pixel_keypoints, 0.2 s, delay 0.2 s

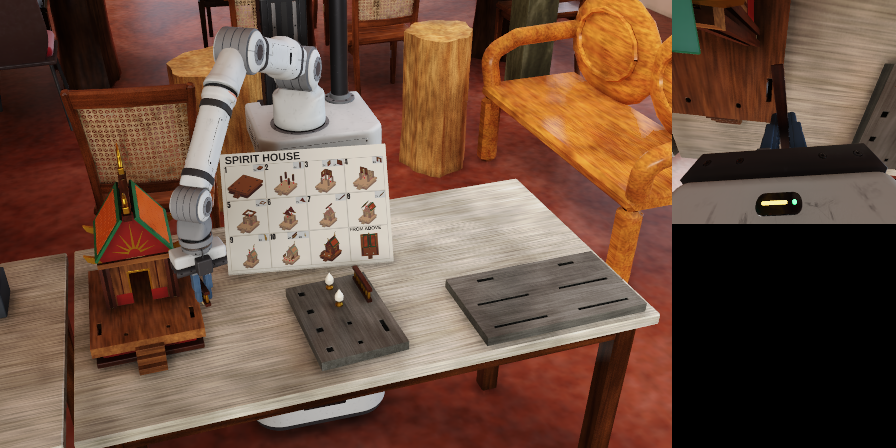R -287 152 1650, 2 86 52, 88 -26 40, 11. Base. Camera 1105, -2 -85 -52

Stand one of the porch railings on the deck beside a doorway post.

R349544504351615507360611502 B500500500
